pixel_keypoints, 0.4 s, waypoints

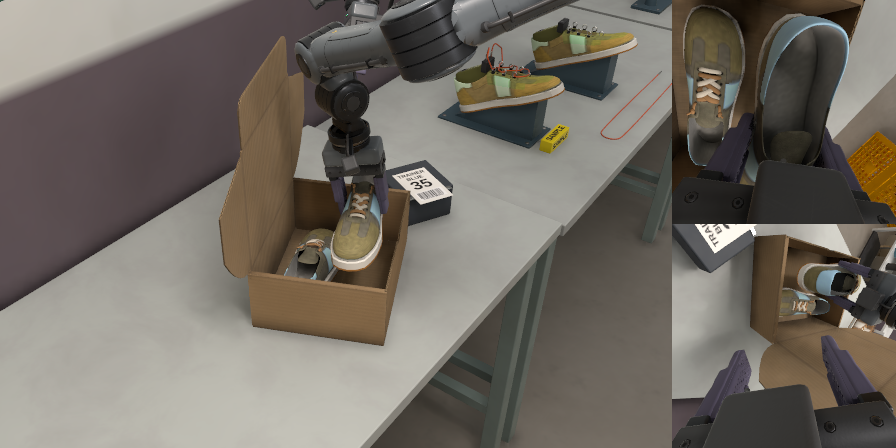R 35 -291 1471, -10 99 -3, 16 -1 -99, 75. L 48 -33 1331, 18 81 55, 96 -4 -27, 61. Base. Camera 930, 0 -81 -59

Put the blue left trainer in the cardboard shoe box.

R523181500 L514453544545533543506535540 B500500500
